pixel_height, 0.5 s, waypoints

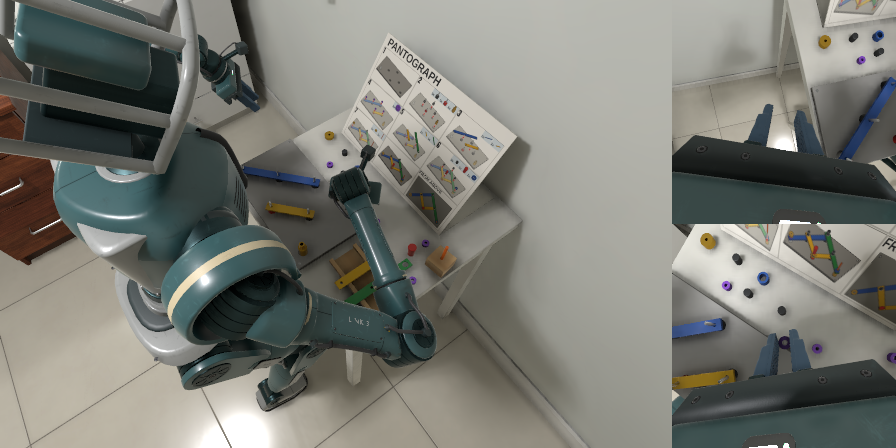R 25 848 571, 10 87 49, 98 -1 -18, 16. L -253 814 860, 49 86 10, 18 1 -98, 31. Base. Camera 928, -3 87 50, 100 4 0

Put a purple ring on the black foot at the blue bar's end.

R315177080500500500496 B500500500
